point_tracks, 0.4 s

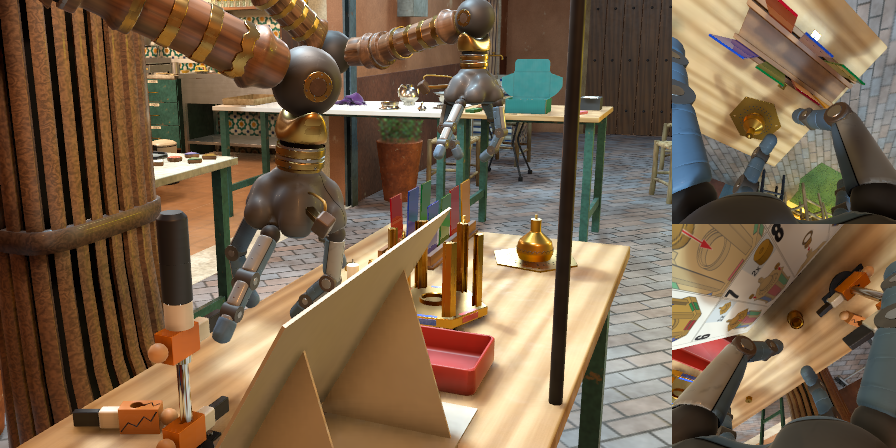R -62 103 964, -10 95 30, -89 -22 40, 48, tips 0 -15 179, 146 0 157, 0 52 179, -146 0 157. L 294 -154 1640, 2 97 24, -80 -13 58, 39, tips 0 30 179, 146 0 158, 0 -29 178, -146 0 158. Base. Camera 474, -2 -97 -24
0: (294.2, 214.0, 0.928)
1: (309.8, 310.8, 0.950)
2: (263.8, 297.1, 0.977)
3: (0.000, -0.015, 0.179)
4: (0.146, 0.000, 0.157)
5: (0.000, 0.052, 0.179)
6: (-0.146, 0.000, 0.157)
10: (472.1, 95.9, 1.611)
11: (458.5, 151.0, 1.657)
12: (483.2, 153.0, 1.623)
13: (0.000, 0.030, 0.179)
14: (0.146, 0.000, 0.158)
15: (0.000, -0.029, 0.178)
16: (-0.146, 0.000, 0.158)
base: (0.000, 0.000, 0.000)

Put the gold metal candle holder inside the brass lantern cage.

0: (276.8, 267.1, 0.922)
1: (293.7, 363.5, 0.943)
2: (247.6, 348.5, 0.971)
3: (0.000, -0.015, 0.178)
10: (472.0, 95.7, 1.611)
11: (458.2, 150.8, 1.657)
12: (483.1, 152.8, 1.622)
13: (0.000, 0.030, 0.178)
14: (0.146, 0.000, 0.157)
